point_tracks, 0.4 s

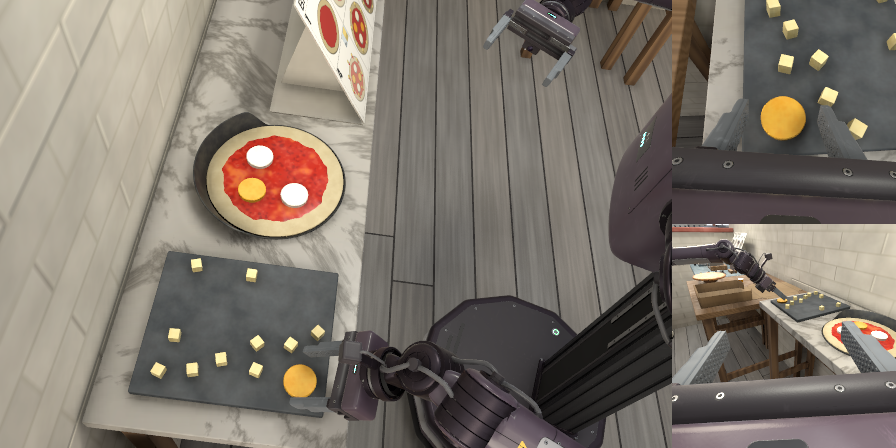R 319 -285 1028, -58 70 -42, -80 -58 15, 110. L -43 223 866, -78 18 60, 22 -82 53, 68. Base. Camera 905, 9 -52 -85
0: (548.2, 20.2, 1.078)
1: (550.6, 78.9, 1.018)
2: (486.9, 39.0, 1.038)
10: (372.9, 373.4, 0.794)
11: (312.9, 347.7, 0.889)
12: (298.2, 405.2, 0.843)
base: (0.000, 0.000, 0.000)

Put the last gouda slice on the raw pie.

0: (547.7, 20.3, 1.078)
1: (550.0, 79.0, 1.018)
2: (486.4, 39.0, 1.038)
10: (366.3, 376.5, 0.811)
11: (307.1, 354.3, 0.903)
12: (294.4, 404.5, 0.862)
